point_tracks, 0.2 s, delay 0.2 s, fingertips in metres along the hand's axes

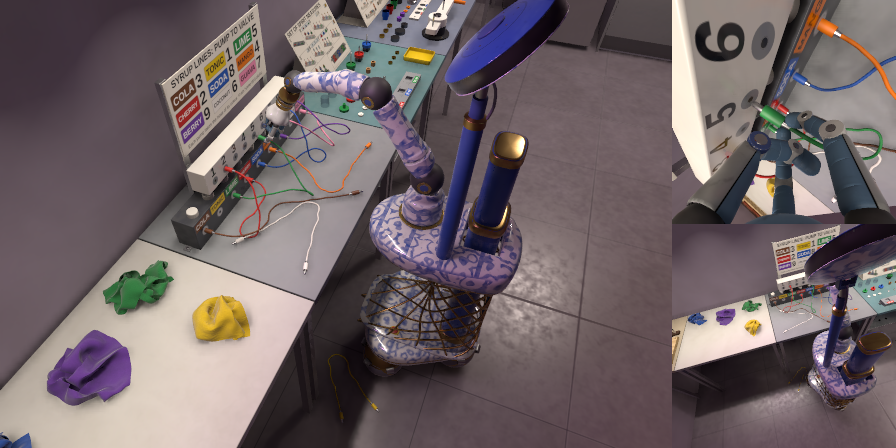R -253 -315 1809, -46 64 61, 80 60 -3, 18, tips 0 28 103, 10 5 146, -10 5 146. Base. Camera 2169, -1 -67 -74
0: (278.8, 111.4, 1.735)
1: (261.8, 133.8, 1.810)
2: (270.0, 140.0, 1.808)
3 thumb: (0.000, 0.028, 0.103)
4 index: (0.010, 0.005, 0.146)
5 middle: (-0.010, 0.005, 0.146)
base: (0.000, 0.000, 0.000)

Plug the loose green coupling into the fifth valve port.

0: (276.6, 110.8, 1.739)
1: (261.5, 134.5, 1.813)
2: (266.4, 138.2, 1.812)
4 index: (0.001, 0.004, 0.143)
5 middle: (-0.001, 0.004, 0.143)
